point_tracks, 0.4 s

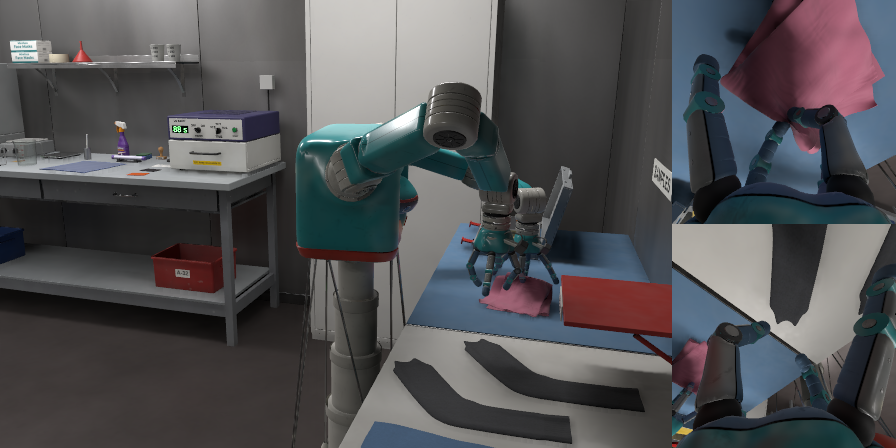R 343 129 1371, 0 97 25, -93 -9 36, 44, tips 0 -29 123, 96 0 109, 0 28 123, -96 0 109. L 510 145 1699, 1 97 25, -47 23 -85, 1, tips 0 14 121, 83 0 118, 0 0 120, -83 0 119. Base. Camera 628, -1 -97 -25
0: (494.8, 229.2, 1.341)
1: (506.3, 283.9, 1.360)
2: (476.6, 280.1, 1.383)
3: (0.000, -0.029, 0.123)
4: (0.096, 0.000, 0.109)
5: (0.000, 0.028, 0.123)
6: (-0.096, 0.000, 0.109)
10: (525.9, 233.9, 1.668)
11: (522.2, 277.7, 1.690)
12: (523.8, 275.3, 1.708)
13: (0.000, 0.014, 0.121)
14: (0.083, 0.000, 0.118)
15: (0.000, 0.000, 0.120)
16: (-0.083, 0.000, 0.119)
base: (0.000, 0.000, 0.000)

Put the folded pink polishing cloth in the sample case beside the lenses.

0: (494.7, 229.2, 1.341)
1: (506.3, 283.9, 1.360)
2: (476.6, 280.2, 1.383)
4: (0.096, 0.000, 0.108)
5: (0.000, 0.029, 0.123)
6: (-0.095, 0.000, 0.109)
10: (523.4, 228.6, 1.691)
11: (520.2, 271.8, 1.713)
12: (520.8, 269.6, 1.731)
13: (0.000, 0.005, 0.116)
14: (0.075, 0.000, 0.122)
15: (0.000, 0.014, 0.110)
16: (-0.077, 0.000, 0.121)
